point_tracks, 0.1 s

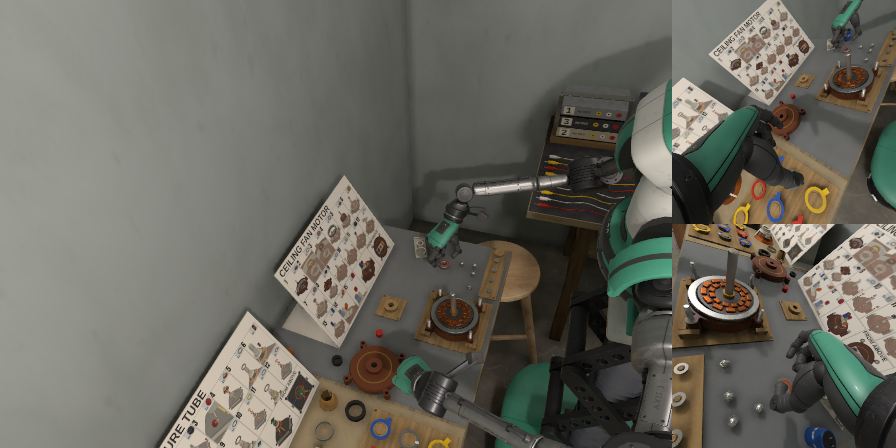R 335 118 1526, 24 81 53, -87 42 -26, 25, tips 16 19 107, 16 75 107, 6 44 74, -10 42 65, -21 40 59. L 196 357 1106, 29 62 73, 52 54 -66, 55, tips 15 1 124, 15 -94 125, 6 -43 74, -10 -40 66, -22 -39 59. Base. Camera 1235, -13 -71 -70
0: (440.3, 229.9, 1.461)
1: (451.1, 258.4, 1.532)
2: (439.2, 265.0, 1.520)
3: (0.016, 0.019, 0.107)
4: (0.016, 0.075, 0.107)
5: (0.006, 0.044, 0.074)
6: (-0.010, 0.042, 0.065)
7: (-0.021, 0.040, 0.059)
10: (414.5, 362.4, 1.018)
11: (434.9, 397.9, 1.082)
12: (413.4, 372.2, 1.131)
13: (0.015, 0.001, 0.124)
14: (0.015, -0.094, 0.125)
15: (0.006, -0.043, 0.074)
16: (-0.010, -0.040, 0.066)
17: (-0.022, -0.039, 0.059)
base: (0.000, 0.000, 0.000)

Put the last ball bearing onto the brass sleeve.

0: (439.1, 227.9, 1.485)
1: (449.5, 254.5, 1.561)
2: (438.7, 261.9, 1.546)
3: (0.017, 0.019, 0.107)
4: (0.017, 0.074, 0.107)
6: (-0.010, 0.041, 0.065)
7: (-0.021, 0.039, 0.059)
13: (0.015, 0.002, 0.125)
15: (0.006, -0.044, 0.073)
16: (-0.010, -0.041, 0.065)
17: (-0.021, -0.039, 0.059)
